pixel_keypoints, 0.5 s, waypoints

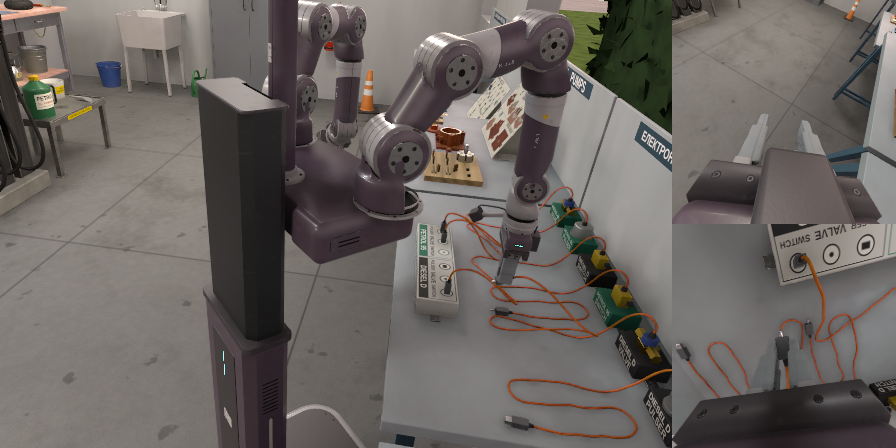R 371 112 1089, -5 86 52, 20 -50 84, 17. L -30 -249 1604, -24 11 96, 96 -9 25, 44. Base. Camera 1605, 6 -87 -48

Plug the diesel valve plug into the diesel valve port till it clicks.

R622455587639524574640517560 L499369500499383500480385500 B500500500
